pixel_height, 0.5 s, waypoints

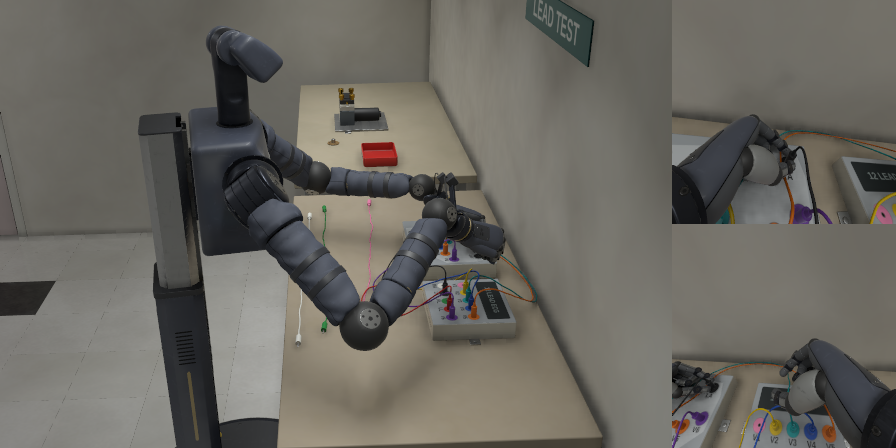R 328 836 1601, 11 78 62, 98 0 -18, 11, tips 15 29 124, 15 65 125, 6 44 74, -10 40 66, -21 39 60. L 352 939 1811, 18 66 -73, -96 -4 -28, 0, tips 16 -36 125, 18 -57 126, 7 -45 64, -10 -43 56, -22 -42 51. Base. Camera 1008, -1 43 90, 100 2 0

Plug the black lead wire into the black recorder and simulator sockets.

R485248171500500500500t500500500i499500500m500500500r500500500l500500500 L478245072500500500499t501482494i501517493m500500500r500500500l500499500 B500500500
